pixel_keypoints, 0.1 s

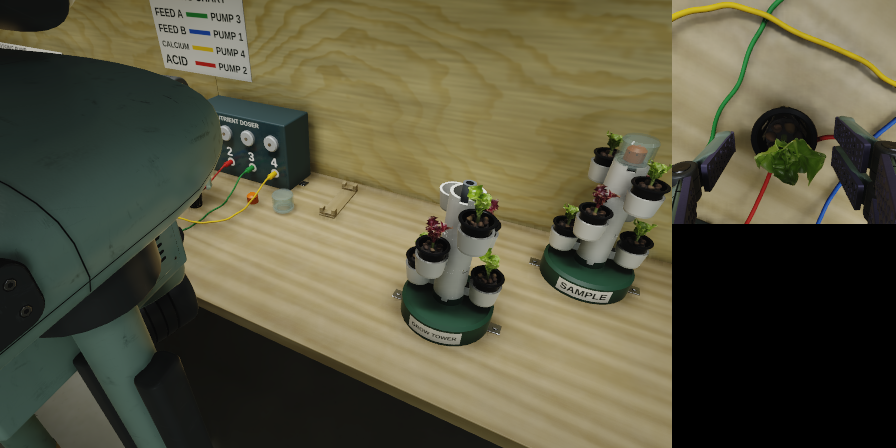R -385 -107 1104, 1 82 57, -100 2 -1, 80. Base. Camera 606, -1 -82 -57

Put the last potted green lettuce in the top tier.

R346385509375446508337447508 B500500500
